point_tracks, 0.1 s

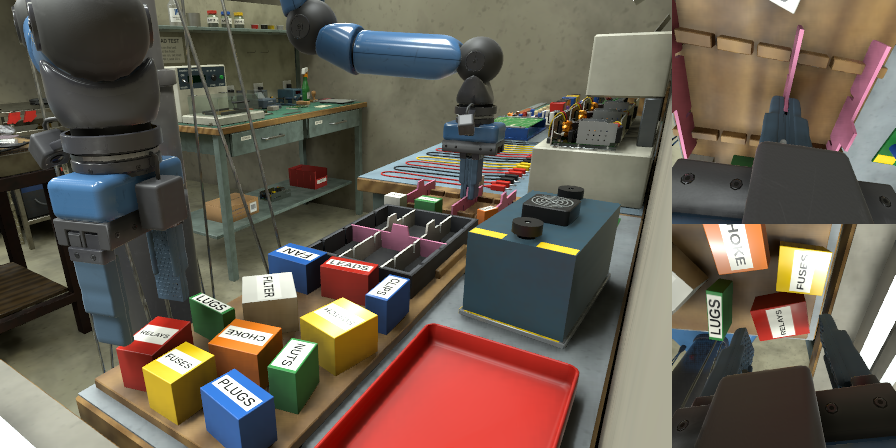R -165 71 405, 3 94 34, -31 33 -89, 64. L 242 -59 850, 3 94 34, 82 17 -55, 2. Base. Camera 281, -3 -94 -34
0: (118.7, 168.7, 0.364)
1: (174.2, 283.3, 0.442)
2: (108.4, 331.0, 0.367)
10: (473.4, 123.1, 0.809)
11: (474.6, 191.1, 0.844)
12: (462.5, 189.4, 0.856)
base: (0.000, 0.000, 0.000)

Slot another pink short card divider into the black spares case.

0: (118.8, 168.7, 0.364)
1: (174.3, 283.3, 0.442)
2: (108.4, 331.0, 0.367)
10: (473.6, 122.1, 0.809)
11: (474.1, 190.1, 0.844)
12: (463.2, 188.6, 0.855)
